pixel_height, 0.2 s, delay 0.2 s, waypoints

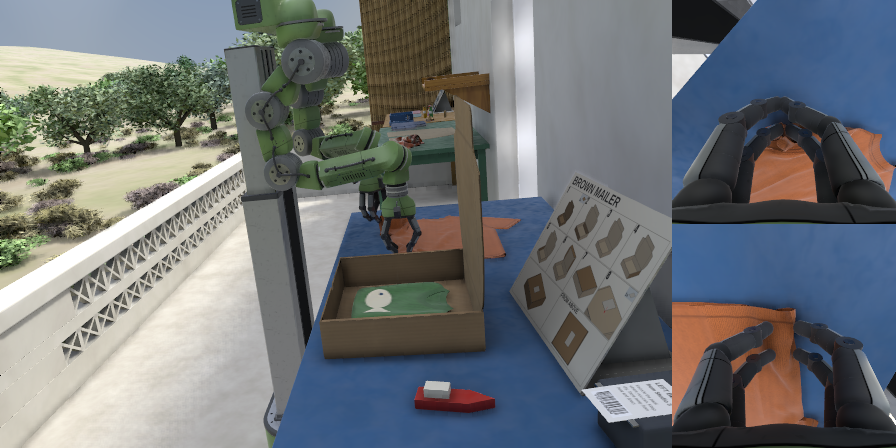R 126 506 1529, 0 100 0, -99 0 11, 22, tips 18 -19 147, 18 19 146, -18 19 146, -18 -18 146. L 74 494 1838, 0 100 0, 72 0 69, 0, tips 19 0 146, 18 -9 147, -18 -7 148, -18 8 148. Base. Camera 544, -3 26 96, 99 12 0

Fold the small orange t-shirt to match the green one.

R401248030499499500501t500500500i500500500m500500500r500500500 L374216049t500473481i500541471m500543468r500458470 B500500500
